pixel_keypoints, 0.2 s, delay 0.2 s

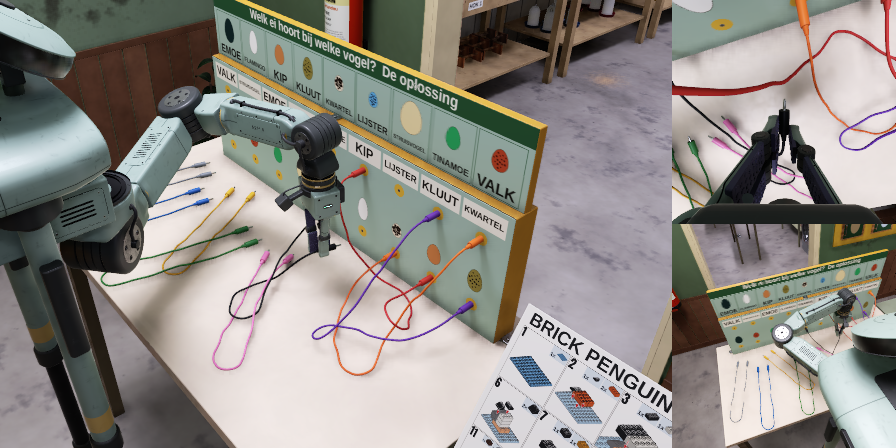R -29 43 1337, 2 81 58, 41 52 -75, 11. Base. Camera 922, 0 -82 -58

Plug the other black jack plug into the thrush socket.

R514408460511485459518492466
